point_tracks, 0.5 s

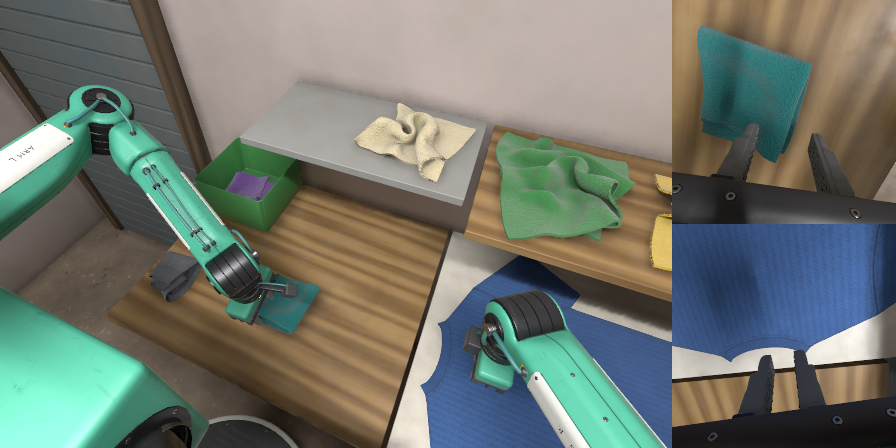R 252 249 629, 5 59 80, -40 75 -53, 20. L -163 188 802, 8 52 85, -34 82 -46, 49. Base. Camera 808, -1 -66 -75
0: (500.6, 343.0, 0.532)
1: (480.8, 354.5, 0.639)
2: (476.5, 376.5, 0.618)
10: (246.7, 287.5, 0.699)
11: (255.2, 321.7, 0.786)
12: (268.7, 292.8, 0.818)
base: (0.000, 0.000, 0.000)

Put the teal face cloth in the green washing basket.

0: (500.5, 342.9, 0.533)
1: (480.7, 354.3, 0.640)
2: (476.4, 376.4, 0.618)
10: (253.3, 299.3, 0.723)
11: (261.4, 329.1, 0.813)
12: (276.2, 301.4, 0.842)
